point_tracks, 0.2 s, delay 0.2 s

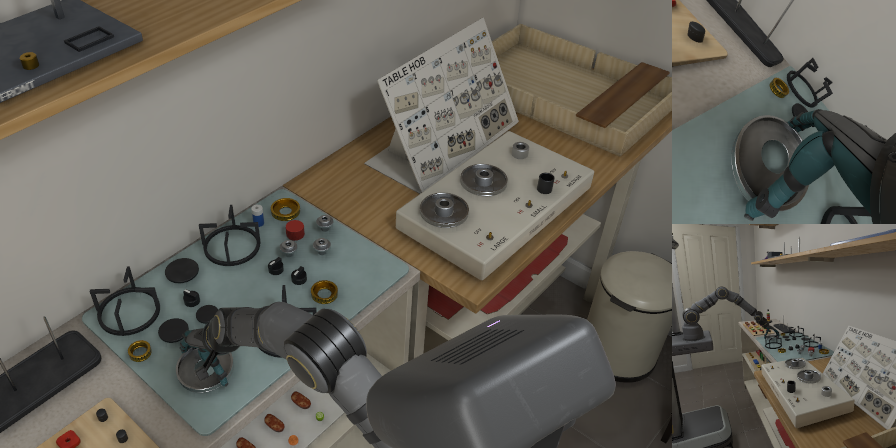R -251 270 1416, 2 75 67, -72 -45 52, 81, tips 13 -20 98, 18 97 100, 4 96 102. Base. Camera 1159, -3 -75 -66
0: (194.8, 323.2, 1.336)
1: (220.5, 379.0, 1.389)
2: (187.5, 350.0, 1.442)
3: (0.013, -0.020, 0.098)
4: (0.018, 0.097, 0.100)
5: (0.004, 0.096, 0.102)
base: (0.000, 0.000, 0.000)

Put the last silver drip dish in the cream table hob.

0: (190.9, 292.0, 1.286)
1: (217.8, 351.2, 1.339)
2: (183.6, 322.1, 1.392)
3: (0.012, -0.013, 0.101)
4: (0.018, 0.087, 0.104)
5: (0.004, 0.089, 0.103)
